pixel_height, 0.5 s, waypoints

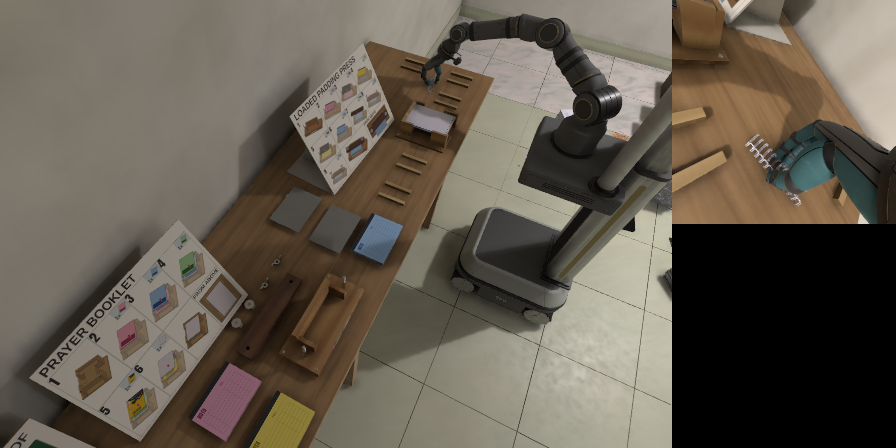R 381 1082 1430, 20 98 -5, -97 21 16, 15, tips 12 26 105, 18 53 105, 3 53 105. Base. Camera 1097, 0 82 57, 100 0 0

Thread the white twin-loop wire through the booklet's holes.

R433072059500541500486t500505499i500498499m500498500 B500500500
